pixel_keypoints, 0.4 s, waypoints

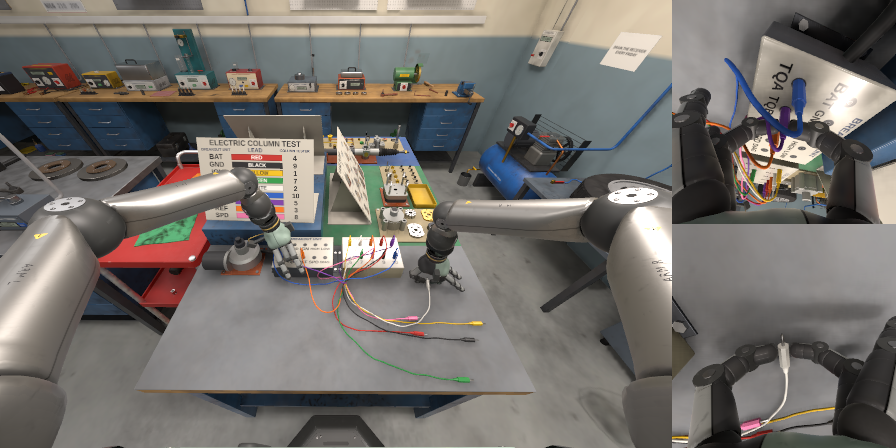R 318 203 778, 11 72 69, 98 3 -19, 12, tips 0 -16 129, 23 103 129, 0 13 131, -23 102 129. L -151 104 769, 28 67 68, -25 -63 73, 6, tips 0 13 128, 23 -83 143, 0 -11 131, -23 -82 143. Base. Head 0 44. Camera 691, 0 -72 -70

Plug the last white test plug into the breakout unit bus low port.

R596554501587585499593586502t500506496i500498501m500487493r500500501 L441508499456535508458550489t500509500i500481487m500489500r500480486 B500500500 E499500
